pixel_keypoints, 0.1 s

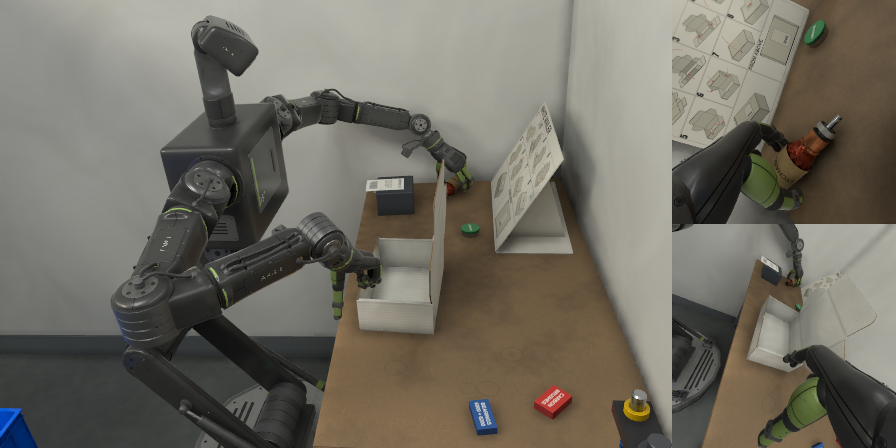R 34 141 1196, 10 87 48, 52 -45 72, 96, tips 15 -12 123, 24 105 125, 6 106 125, -10 40 66, -22 39 60. L 368 -124 1925, 25 70 67, -74 -31 60, 66, tips 15 -6 124, 24 -87 125, 6 -87 125, -10 -40 66, -21 -39 59. Base. Camera 884, -11 -87 -48

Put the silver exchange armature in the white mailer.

R511528500502630502530584498t499500500i500501500m500500500r500500500l500500500 L611399502603437503629449500t501501500i500500500m500499500r500500500l500500500
